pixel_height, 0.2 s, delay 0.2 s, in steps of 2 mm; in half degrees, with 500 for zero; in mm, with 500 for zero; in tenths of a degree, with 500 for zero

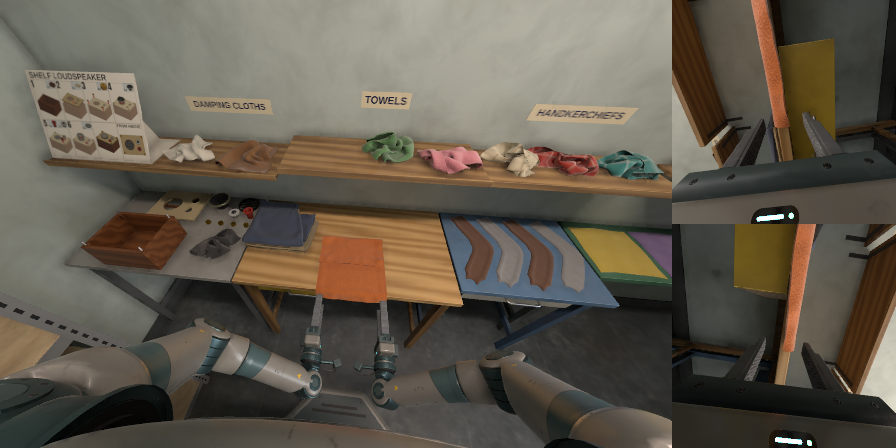R 172 843 331, 9 5 99, 1 -100 5, 67. L -63 843 355, 9 5 99, -1 100 -5, 70. Base. Camera 1607, 0 74 67, 100 0 0

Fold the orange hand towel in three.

R380300386502500500500 L320295385501500499497 B500500500
